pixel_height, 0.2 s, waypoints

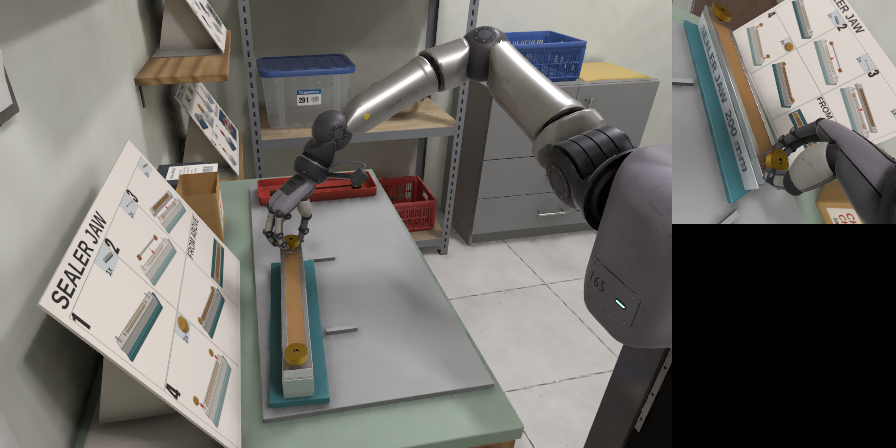R -83 456 723, 0 100 0, -83 0 -55, 22, tips 12 22 104, 20 55 105, 5 58 105, -8 36 47. Base. Camera 544, -1 51 86, 100 1 0

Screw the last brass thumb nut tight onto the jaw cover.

R290239088500498500486t501503499i499498500m500498499r500500500 B500500500
